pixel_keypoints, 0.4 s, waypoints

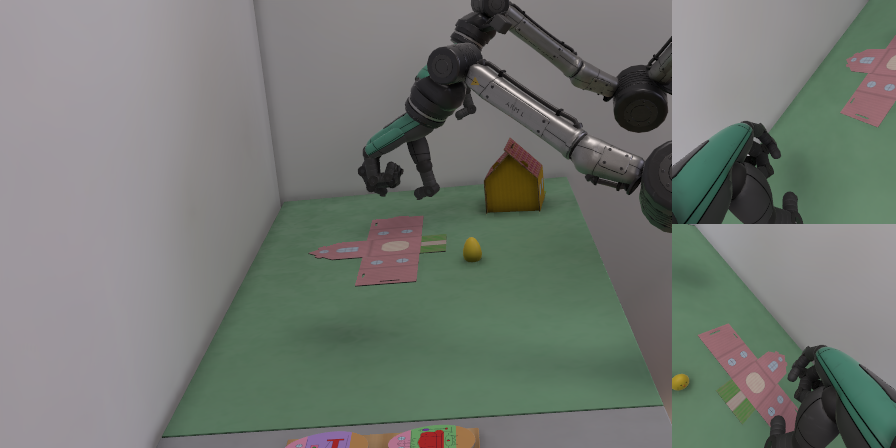R 187 -175 1952, 10 96 27, -97 15 -19, 28, tips 16 17 107, 16 77 108, 6 43 74, -10 40 66, -21 39 60. L 91 -34 1584, 10 95 28, 87 5 -48, 27, tips 16 -17 108, 16 -75 107, 6 -43 74, -10 -40 66, -21 -39 60. Base. Camera 1375, -12 -96 -27

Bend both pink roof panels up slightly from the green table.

R569247540585342541564348537t500501500i500498500m500500500r500500499l500500499 L527321550545441550522436551t500503499i500500500m500500500r500499500l500500500
